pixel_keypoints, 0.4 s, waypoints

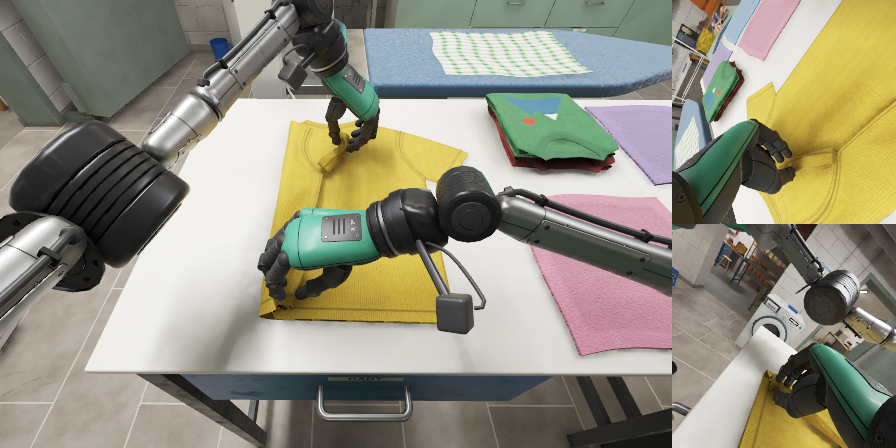R -53 80 391, -38 59 71, -92 -26 -29, 11, tips 15 34 124, 22 60 125, 4 60 125, -12 61 122, -28 63 110. L 16 -150 581, -19 46 87, -96 -29 -6, 13, tips 15 -34 124, 21 -61 126, 4 -62 126, -12 -61 122, -28 -62 109. Base. Head 0 42. Camera 1281, 0 -64 -76

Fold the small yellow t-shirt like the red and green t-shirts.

R492507487481599498445590494t500493500i499506500m500506500r500506500l500507500 L527289498500369497524379496t500506500i500496500m500495500r500495500l501494500 B500500500
